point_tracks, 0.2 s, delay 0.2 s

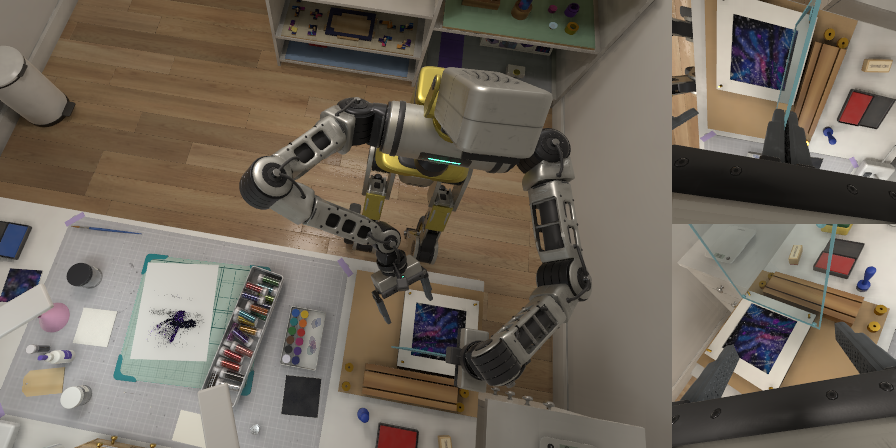R 178 204 922, 34 84 43, -88 44 -15, 110. L 265 295 826, -2 30 95, -17 94 -30, 2. Base. Camera 1145, 1 -30 -95
0: (393.5, 267.4, 0.871)
1: (429.1, 293.2, 0.932)
2: (384.3, 318.1, 0.913)
10: (474.7, 358.7, 0.712)
11: (454.1, 361.5, 0.823)
12: (454.9, 350.9, 0.829)
base: (0.000, 0.000, 0.000)

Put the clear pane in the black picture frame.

0: (393.5, 267.5, 0.871)
1: (429.2, 293.2, 0.932)
2: (384.2, 318.2, 0.913)
10: (474.9, 358.9, 0.711)
11: (454.3, 361.1, 0.823)
12: (455.0, 351.6, 0.829)
base: (-0.059, 0.000, 0.000)
